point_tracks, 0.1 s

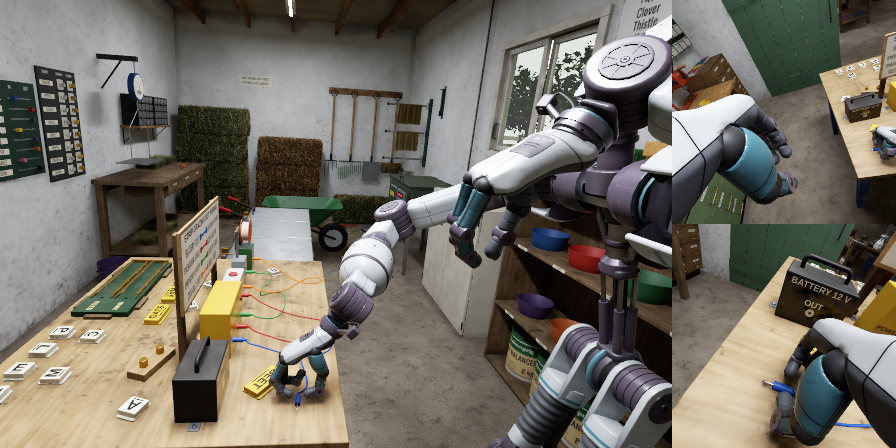R -89 409 881, -5 100 3, -100 -5 -3, 12, tips 24 36 133, 26 81 135, 9 54 93. L 198 32 510, -12 90 43, 93 -4 36, 23, tips 21 -36 153, 30 -80 155, 6 -80 154. Base. Camera 643, 6 -96 -26
0: (299.6, 346.1, 0.878)
1: (303.8, 396.7, 0.882)
2: (290.4, 396.2, 0.881)
3: (0.024, 0.036, 0.133)
4: (0.026, 0.081, 0.135)
5: (0.009, 0.054, 0.093)
10: (508.6, 161.5, 0.458)
11: (492.8, 245.6, 0.517)
12: (467.5, 247.6, 0.502)
13: (0.021, -0.036, 0.153)
14: (0.030, -0.080, 0.155)
15: (0.006, -0.080, 0.154)
base: (0.000, 0.000, 0.000)

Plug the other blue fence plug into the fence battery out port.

0: (299.6, 350.5, 0.880)
1: (303.7, 400.9, 0.884)
2: (290.3, 400.4, 0.883)
5: (0.008, 0.054, 0.093)
10: (508.4, 161.8, 0.459)
11: (492.8, 245.8, 0.518)
12: (467.3, 247.8, 0.502)
13: (0.022, -0.036, 0.153)
